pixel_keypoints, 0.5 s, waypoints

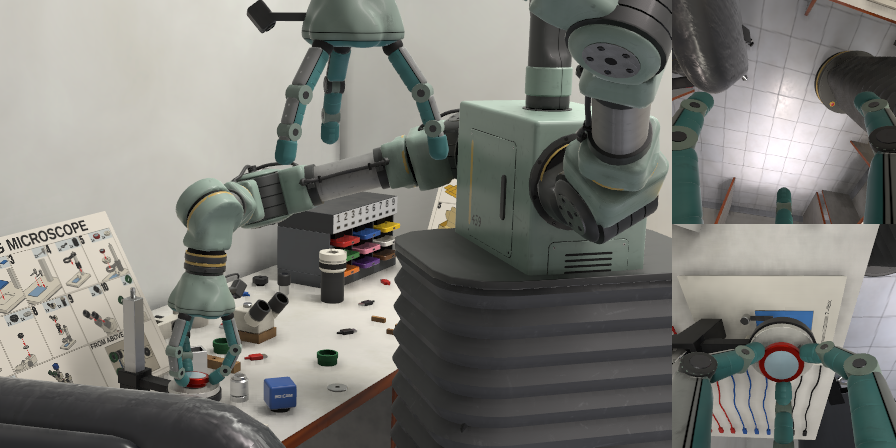R -203 216 1539, -10 99 12, 51 15 -85, 40, tips 0 -30 146, 23 13 145, -24 13 145. L 15 -77 1001, -1 98 21, -25 -20 95, 142, tips 0 82 147, 71 -41 147, -71 -41 147. Base. Camera 638, 2 -98 -21

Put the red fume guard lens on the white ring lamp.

R365603497355716498367729506t500511496i487492494m513491494 L516182500 B500500500
